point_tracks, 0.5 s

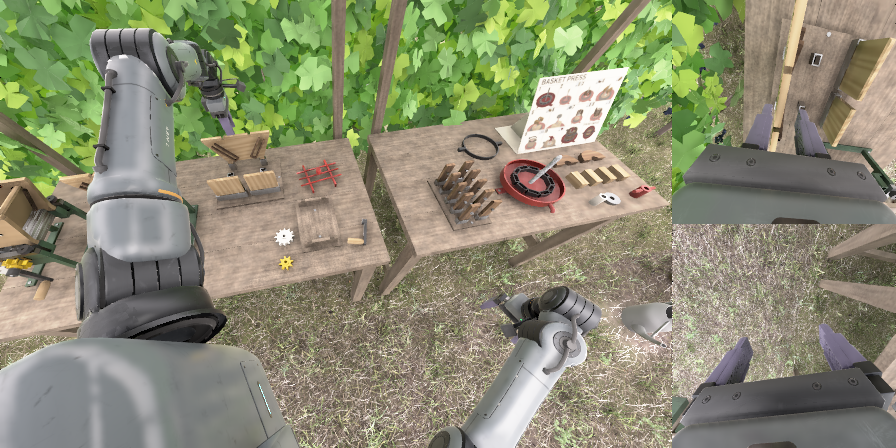R 465 273 629, 0 50 87, -54 -73 42, 94. L -391 -354 826, 0 50 86, 20 85 -49, 34. Base. Head 57 60. Camera 744, 0 -50 -87
0: (533.2, 314.1, 0.525)
1: (518.4, 339.5, 0.606)
2: (483.8, 302.5, 0.653)
10: (213.9, 94.4, 0.722)
11: (228.8, 131.6, 0.813)
12: (229.2, 122.4, 0.839)
base: (0.000, 0.000, 0.000)
head: (0.999, 1.051)

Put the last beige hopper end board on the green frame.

0: (533.0, 314.4, 0.525)
1: (518.1, 339.7, 0.606)
2: (483.6, 302.6, 0.653)
10: (217.4, 96.9, 0.734)
11: (231.8, 133.1, 0.826)
12: (232.1, 123.9, 0.852)
head: (0.998, 1.051)
